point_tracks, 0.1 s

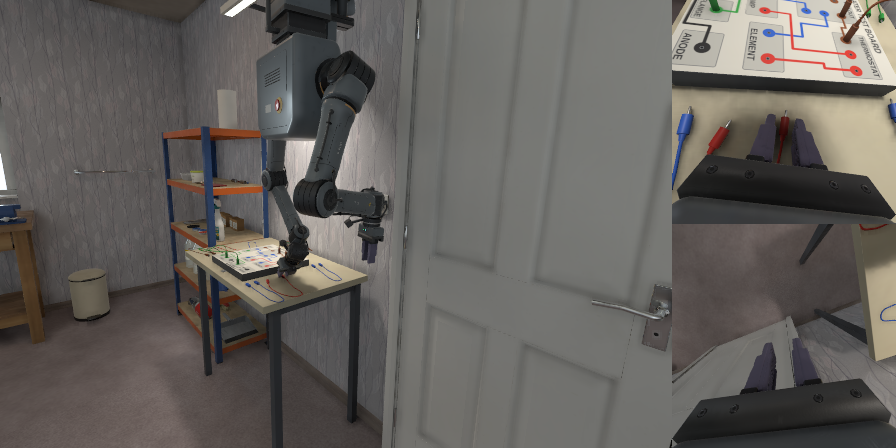R 117 125 1218, -6 98 21, -48 -21 85, 25. L -239 223 1525, -40 54 74, 85 -9 52, 25. Base. Camera 1355, 2 -98 -20
0: (370.3, 225.1, 1.193)
1: (371.0, 259.3, 1.199)
2: (363.9, 255.6, 1.237)
10: (290.2, 260.1, 1.436)
11: (286.9, 271.5, 1.537)
12: (277.6, 273.1, 1.513)
base: (0.000, 0.000, 0.000)

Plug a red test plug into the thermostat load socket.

0: (370.2, 225.1, 1.193)
1: (371.0, 259.3, 1.199)
2: (363.9, 255.6, 1.237)
10: (290.1, 261.1, 1.437)
11: (286.9, 272.4, 1.538)
12: (277.5, 274.0, 1.515)
